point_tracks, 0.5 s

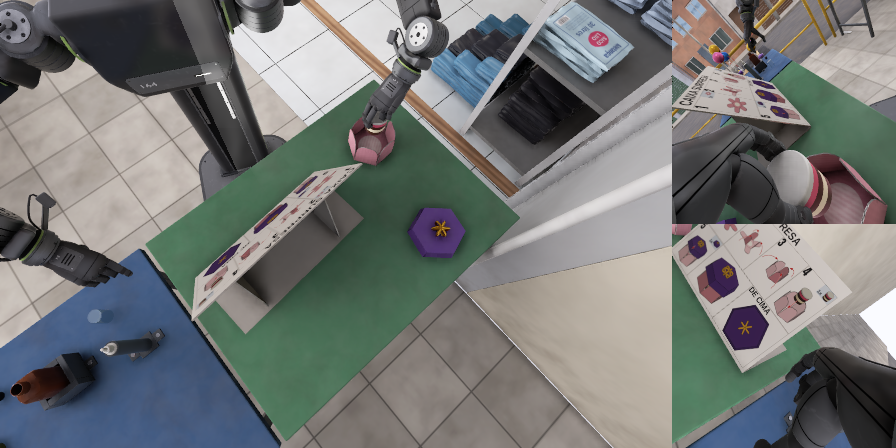R -464 86 684, -2 29 96, 91 40 -10, 45, tips 13 0 101, 13 79 102, 5 37 62, -8 34 56, -18 33 50. L 103 -271 818, -3 29 96, 71 -67 22, 51, tips 13 -8 104, 20 -72 106, 5 -71 105, -8 -35 47, -18 -35 43. Base. Camera 1652, 2 -29 -96
0: (68.1, 252.9, 0.569)
1: (98.6, 258.0, 0.687)
2: (124.9, 271.0, 0.681)
3: (0.013, 0.000, 0.101)
4: (0.013, 0.079, 0.102)
5: (0.005, 0.037, 0.062)
6: (-0.008, 0.034, 0.056)
7: (-0.018, 0.033, 0.050)
10: (384.7, 79.8, 0.704)
11: (386.1, 105.5, 0.826)
12: (366.6, 122.6, 0.810)
13: (0.013, -0.008, 0.104)
14: (0.020, -0.072, 0.106)
15: (0.005, -0.071, 0.105)
16: (-0.008, -0.035, 0.047)
17: (-0.018, -0.035, 0.043)
base: (0.000, 0.000, 0.000)

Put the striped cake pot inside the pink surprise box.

0: (67.9, 252.6, 0.569)
1: (98.3, 257.8, 0.687)
2: (124.8, 270.9, 0.681)
10: (383.0, 88.7, 0.729)
11: (382.7, 114.0, 0.850)
12: (367.6, 127.3, 0.837)
13: (0.013, -0.020, 0.104)
14: (0.020, -0.065, 0.105)
15: (0.005, -0.064, 0.104)
16: (-0.009, -0.035, 0.048)
